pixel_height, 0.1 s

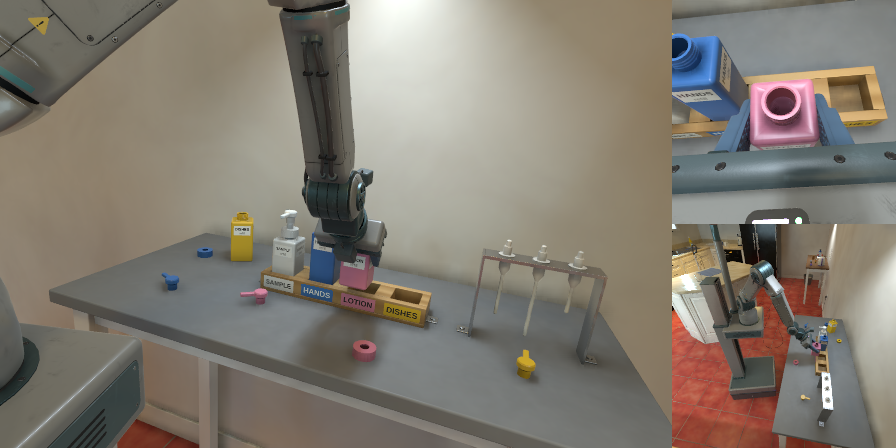R 64 246 704, 26 65 72, 94 0 -34, 53. Base. Camera 367, 2 26 97, 100 -8 0

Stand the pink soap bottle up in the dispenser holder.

R359255121500500500491 B500500500
